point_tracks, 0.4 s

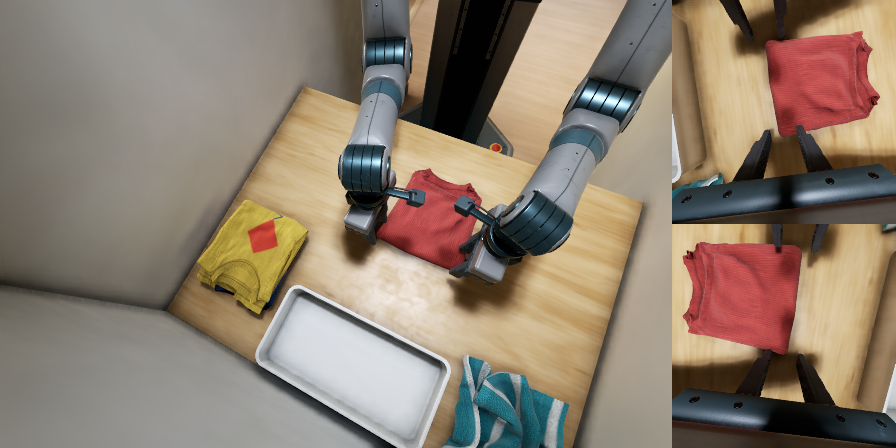R 89 11 790, 17 38 91, -45 85 -27, 46. L 261 76 736, -6 30 95, 46 -84 29, 46. Camera 812, -12 -32 -94
0: (370.8, 204.8, 0.681)
1: (381.3, 215.2, 0.799)
2: (368.7, 240.6, 0.781)
10: (487.4, 246.1, 0.622)
11: (466.1, 245.8, 0.746)
12: (454.8, 273.7, 0.727)

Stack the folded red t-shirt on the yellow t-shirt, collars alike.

0: (379.4, 209.1, 0.678)
1: (387.2, 217.9, 0.798)
2: (374.7, 243.5, 0.780)
10: (481.3, 246.8, 0.628)
11: (461.8, 245.9, 0.752)
12: (450.3, 273.6, 0.734)
